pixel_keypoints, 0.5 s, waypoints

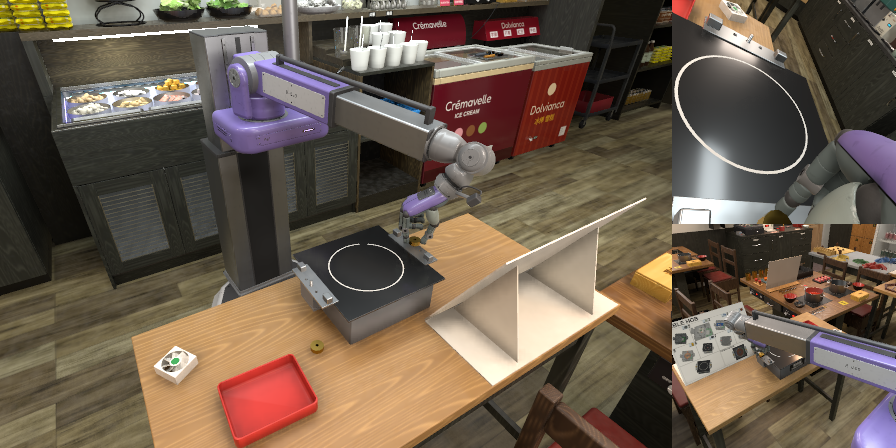R 188 36 964, 0 84 54, -100 -2 3, 10, tips 15 27 122, 15 67 123, 7 37 86, -8 32 78, -18 32 71. Base. Camera 668, 0 -84 -54

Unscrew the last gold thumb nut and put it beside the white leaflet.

R583455500581519504574522497t500511498i501493499m500497494r500498494l503499494
